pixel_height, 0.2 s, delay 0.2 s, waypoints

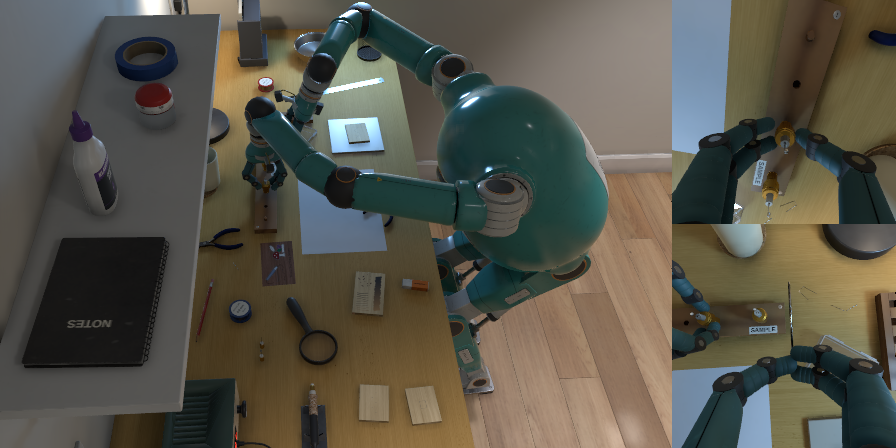R -110 1200 1430, -37 93 -3, -6 1 100, 0, tips 0 4 134, 12 15 135, -12 14 135. L -166 1248 1304, 0 100 1, -97 0 -24, 19, tips 0 21 144, 12 -18 147, -12 -14 146. Base. Camera 1294, 1 73 68, 100 -1 0

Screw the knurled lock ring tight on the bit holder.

R288137095500501500500t500517486i500485492m500485491 L265182046500398499499t500500501i500500500m500500500 B500500500
